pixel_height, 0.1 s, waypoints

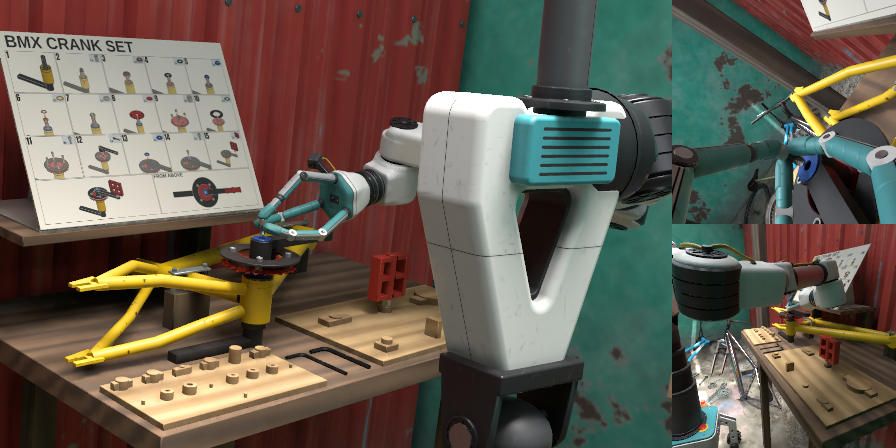R -69 338 1484, -69 18 -70, 8 98 17, 6, tips 0 -8 199, 9 5 199, -9 5 199. Base. Camera 531, 2 22 98, 99 -11 0

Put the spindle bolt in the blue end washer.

R264224188500500500494t500511496i489490495m512490494 B500500500
